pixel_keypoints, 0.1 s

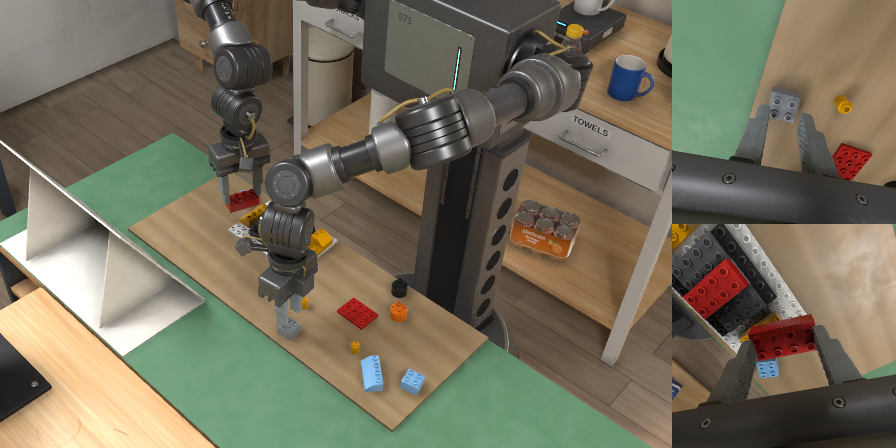R -190 -63 1667, -3 75 66, -89 28 -37, 57. L -85 159 1493, -3 75 66, 58 -53 62, 29. Base. Camera 1172, 3 -75 -66

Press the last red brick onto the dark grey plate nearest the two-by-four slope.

R424380500439442502412462499 L452559500461617500444641500 B500500500
